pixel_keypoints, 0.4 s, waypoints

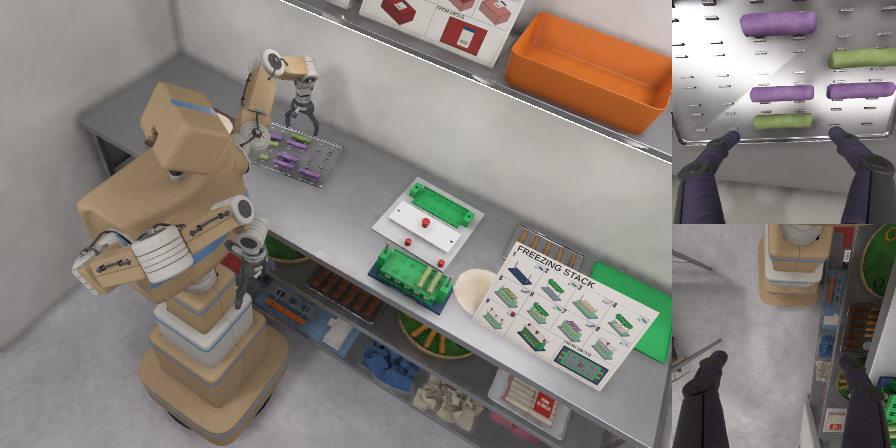R -216 164 1349, -9 62 78, 53 -63 57, 126, tips 0 -74 146, 0 74 147. L -138 -384 2021, -9 63 78, -92 -34 17, 104, tips 0 61 146, 0 -60 146. Base. Camera 1414, 9 -62 -78

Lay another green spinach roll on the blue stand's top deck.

R418552500402618500436562500 L466322501450350502480366501t500500500i500500500 B500500500
